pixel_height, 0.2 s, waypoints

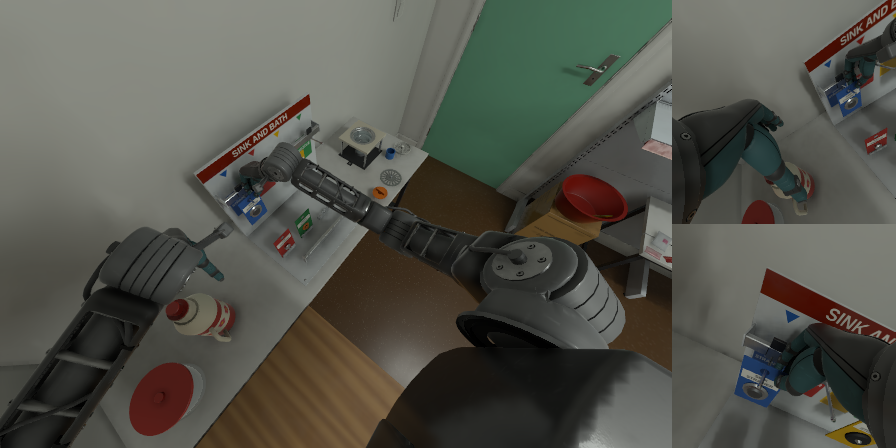R -264 585 432, -23 97 -8, -77 -13 62, 4, tips 16 36 124, 24 55 126, 7 55 125, -10 43 56. L -285 451 159, 0 100 0, 79 0 -61, 96, tips 15 12 123, 21 -106 124, 4 -106 125, -13 -107 122. Camera 872, 0 88 48, 100 0 0

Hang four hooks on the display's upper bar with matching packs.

R252187306502500503512t500494500i500508500m500508500r500499505 L200258422
